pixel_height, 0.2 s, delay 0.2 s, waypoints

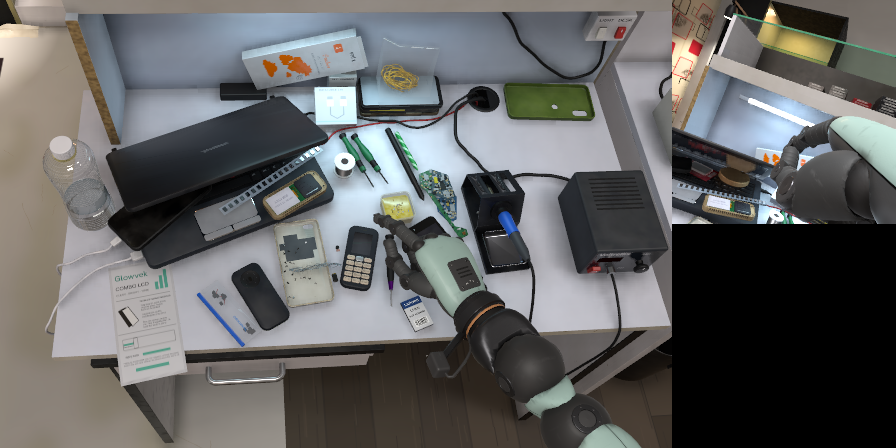R 138 842 400, -45 79 42, -22 -56 80, 0, tips 33 78 95, 26 110 121, 5 41 64, -11 37 59, -27 36 54. Base. Camera 1024, 6 88 48, 100 -7 0

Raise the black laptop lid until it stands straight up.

R378297127530495492500t500500500i500500500m500500500r500500500l500500500
